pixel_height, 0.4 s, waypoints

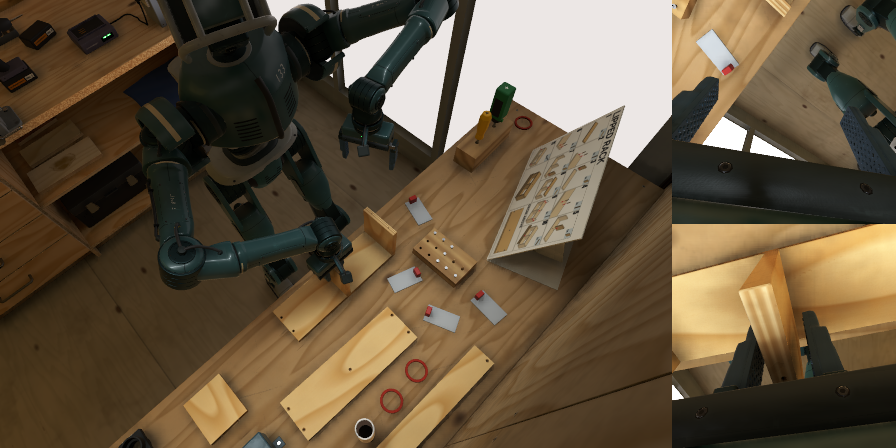R -92 1061 450, 0 100 0, -73 0 -68, 34. L 10 878 671, 0 100 -1, -93 0 36, 110. Base. Camera 1147, -7 87 49, 100 8 0

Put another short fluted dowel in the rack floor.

R330258166500500500500 L368157269 B500500500
